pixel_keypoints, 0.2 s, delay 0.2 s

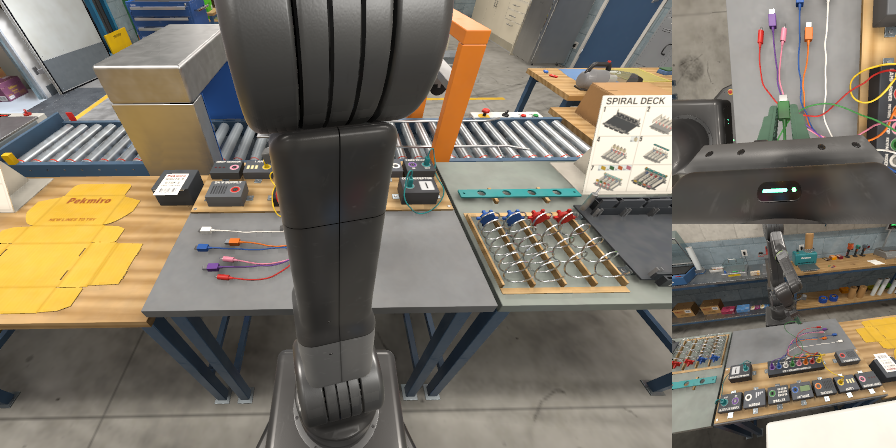R -103 -8 657, -39 68 62, -7 -70 72, 17. Base. Head 0 45. Camera 1452, 0 -71 -71

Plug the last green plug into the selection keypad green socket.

R499399528494469546494461527
